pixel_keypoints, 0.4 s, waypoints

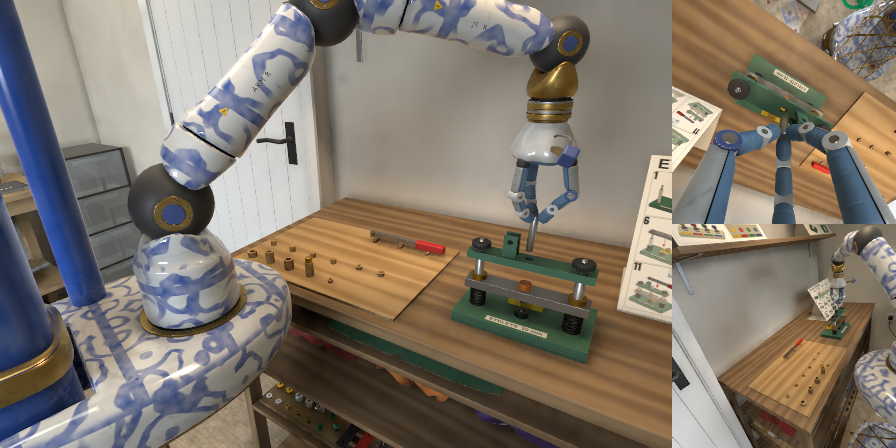R 322 -17 648, 6 92 38, -80 -19 58, 6, tips 0 -13 145, 10 5 144, -8 4 145. Base. Camera 464, -6 -92 -38

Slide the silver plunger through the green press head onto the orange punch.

R705380506702490508688487502t500512494i486491491m514492491 B500500500
